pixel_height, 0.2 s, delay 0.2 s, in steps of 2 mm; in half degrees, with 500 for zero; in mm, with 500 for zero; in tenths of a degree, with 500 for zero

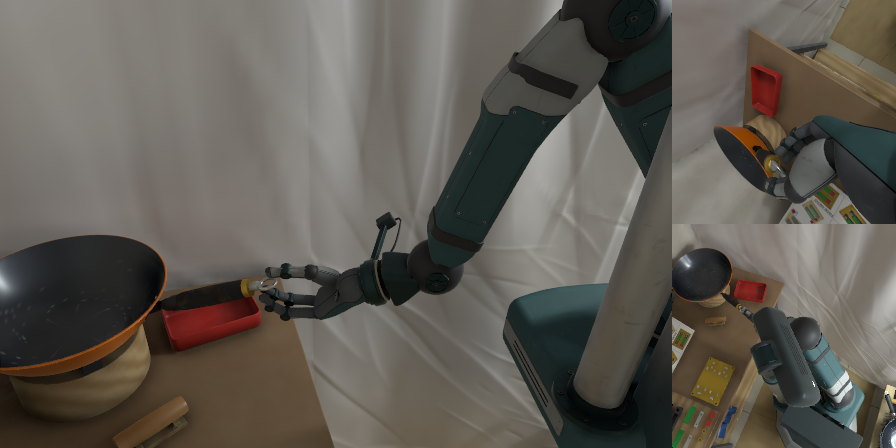R -90 467 592, -97 -24 0, -24 96 16, 32, tips 15 23 124, 24 71 125, 7 70 125. Base. Camera 1468, 0 52 85, 100 -1 0

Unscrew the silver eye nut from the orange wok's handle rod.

R271284501500500500487t500510500i500489500m500490500 B500500500
